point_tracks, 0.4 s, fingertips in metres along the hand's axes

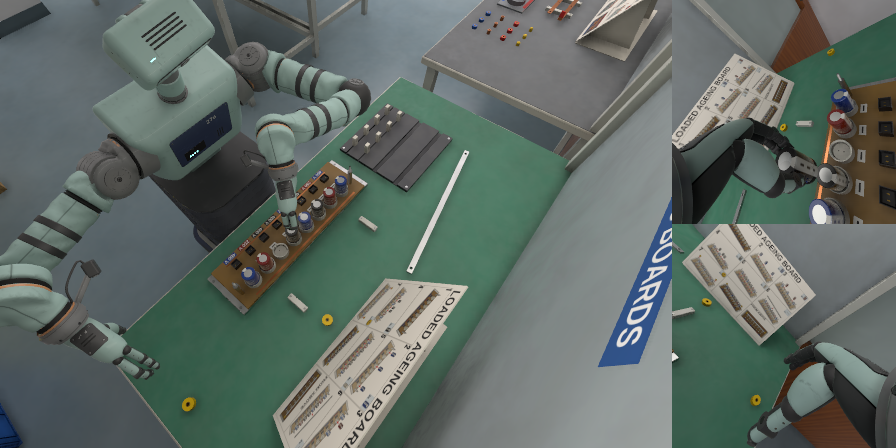R -362 226 574, 3 46 89, 77 56 -32, 81, tips 13 -10 103, 18 89 104, 3 90 105. L -111 -16 775, 3 45 89, -23 -87 44, 27, tips 13 -18 104, 21 -58 105, 6 -58 104. Base. Camera 832, -3 -46 -89
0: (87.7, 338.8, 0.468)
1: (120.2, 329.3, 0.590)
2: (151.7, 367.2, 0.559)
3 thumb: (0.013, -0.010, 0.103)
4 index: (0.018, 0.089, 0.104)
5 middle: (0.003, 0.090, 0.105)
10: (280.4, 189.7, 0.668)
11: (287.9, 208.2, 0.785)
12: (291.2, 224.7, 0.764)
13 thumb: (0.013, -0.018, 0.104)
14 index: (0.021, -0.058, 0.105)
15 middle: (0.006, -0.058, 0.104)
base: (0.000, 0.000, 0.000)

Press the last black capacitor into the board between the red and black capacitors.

0: (87.7, 338.7, 0.468)
1: (120.2, 329.3, 0.590)
2: (151.7, 367.2, 0.559)
10: (264.6, 217.2, 0.703)
11: (275.3, 233.9, 0.817)
12: (275.4, 245.4, 0.802)
13 thumb: (0.018, -0.050, 0.092)
14 index: (0.018, -0.041, 0.100)
15 middle: (0.005, -0.045, 0.099)
